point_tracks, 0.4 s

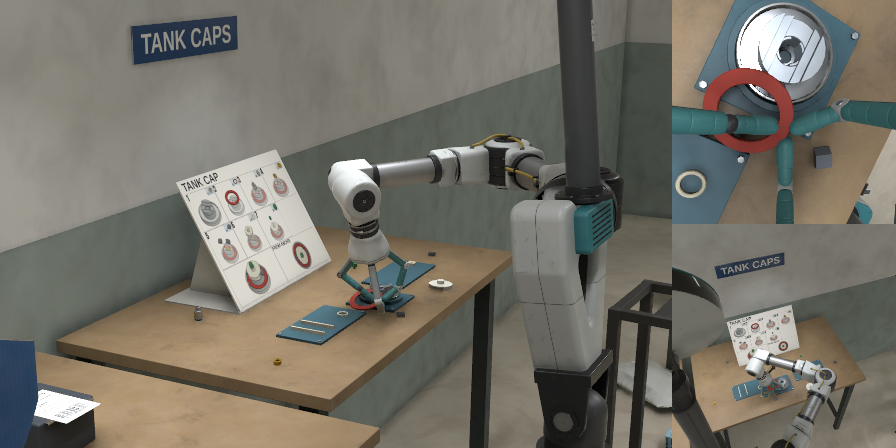R 97 184 2209, 19 84 51, 87 10 -49, 10, tips 0 -12 167, 9 6 167, -9 6 167. Base. Camera 731, 0 -97 -25
0: (371.3, 264.0, 2.147)
1: (374.8, 309.7, 2.216)
2: (387.5, 311.7, 2.201)
3: (0.000, -0.012, 0.167)
4: (0.009, 0.006, 0.167)
5: (-0.009, 0.006, 0.167)
base: (0.000, 0.000, 0.000)

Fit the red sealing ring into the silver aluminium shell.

0: (371.2, 247.4, 2.138)
1: (376.9, 294.2, 2.204)
2: (385.4, 295.5, 2.195)
3: (0.000, -0.007, 0.164)
4: (0.007, 0.002, 0.165)
5: (-0.007, 0.002, 0.165)
